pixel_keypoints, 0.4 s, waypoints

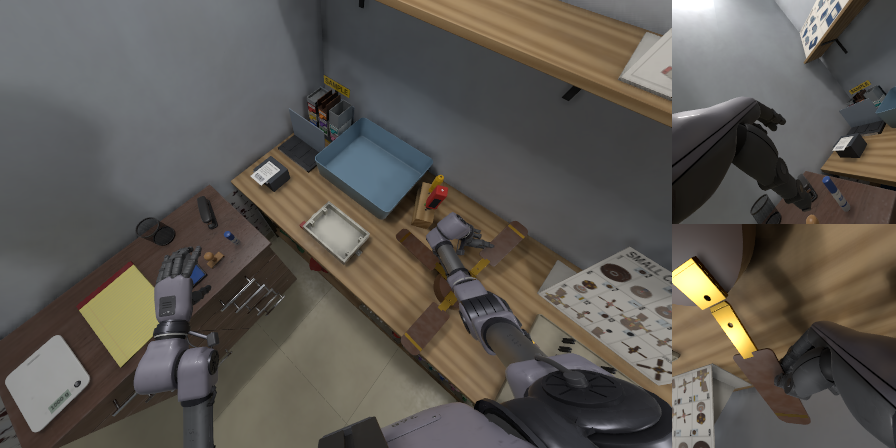R 580 83 850, 96 26 -4, 1 11 99, 0, tips 15 41 123, 21 52 126, 5 52 125, -12 43 56, -28 40 51. L -355 121 588, -10 -35 93, 10 93 36, 96, tips 15 12 123, 26 -105 124, 5 -106 125, -16 -106 122, -40 -102 103. Base. Head -18 66. Camera 915, 0 -41 -91

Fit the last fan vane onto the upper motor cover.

R620520498652532498649532498t506535480i498475487m500482488r500500500l500500500 L339612498371594498358538500t500500500i500500500m500500500 B500500500 E501500
